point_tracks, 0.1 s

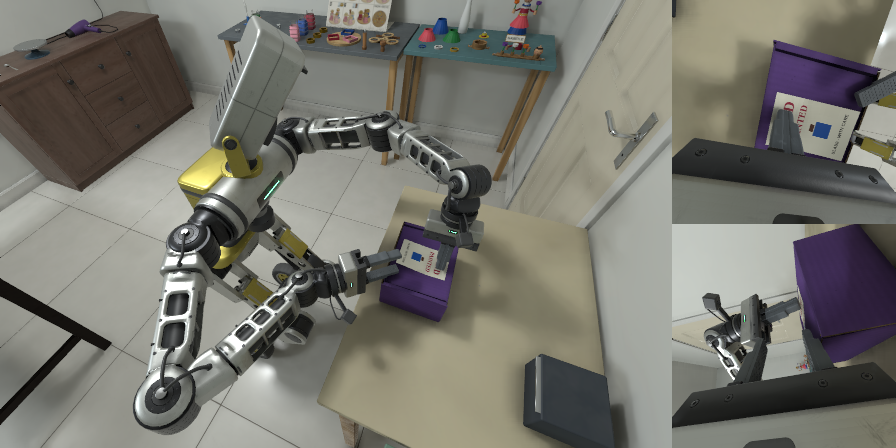R 128 86 675, 96 -25 15, 5 65 76, 50. L 241 90 697, -5 81 58, -92 -26 29, 0. Base. Camera 1502, -5 -65 -76
0: (341.2, 276.4, 0.658)
1: (394.3, 252.6, 0.649)
2: (391.3, 269.9, 0.702)
10: (454.8, 219.4, 0.628)
11: (435.9, 261.1, 0.700)
12: (444.8, 263.8, 0.694)
base: (0.000, 0.000, 0.000)

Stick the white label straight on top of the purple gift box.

0: (341.3, 282.1, 0.636)
1: (400.1, 267.3, 0.612)
2: (396.4, 284.5, 0.665)
10: (454.4, 222.6, 0.633)
11: (435.1, 263.2, 0.707)
12: (444.1, 265.9, 0.701)
